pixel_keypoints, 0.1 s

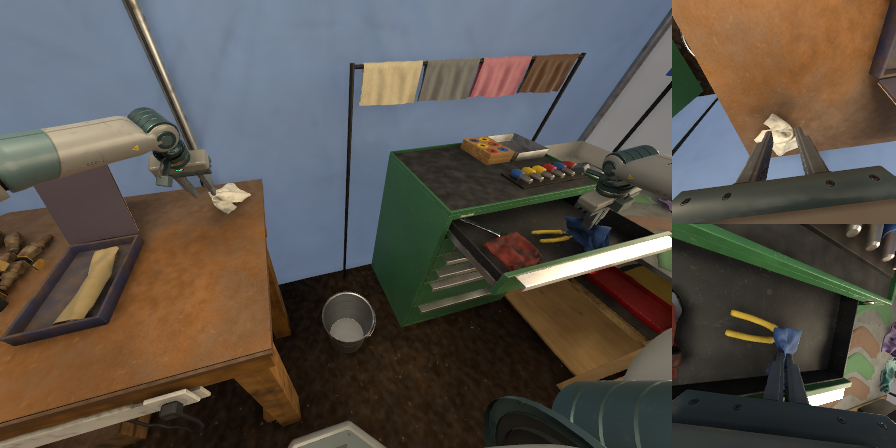R 807 1 740, 41 56 72, 88 -46 -14, 3. L -413 -101 726, -12 37 92, -97 18 -19, 40. Base. Head -15 42. Camera 592, 0 -74 -67

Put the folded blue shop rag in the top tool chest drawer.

R756472510740507507745504509 L350417500 B500500500 E500500
